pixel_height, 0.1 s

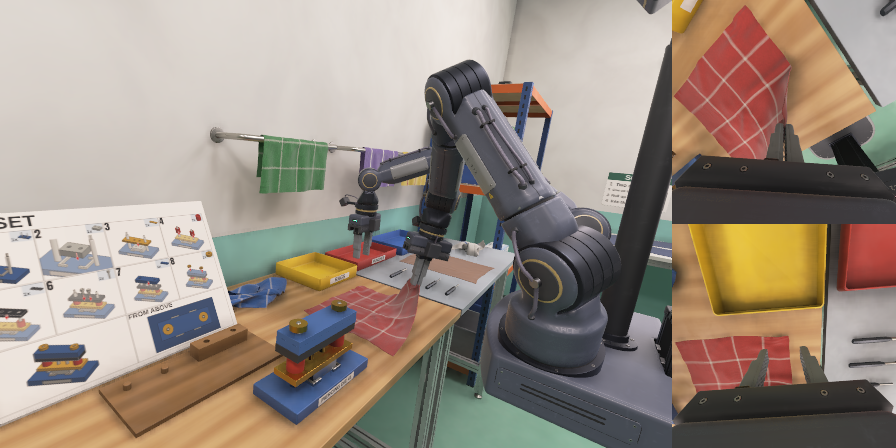R 105 294 1022, 0 100 0, 59 0 80, 44. L 240 312 863, -17 99 -3, 97 17 15, 2. Base. Camera 406, 2 20 98, 100 -9 0

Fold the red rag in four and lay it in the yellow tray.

R360252112500500500500 L420286078500500505499 B500500500
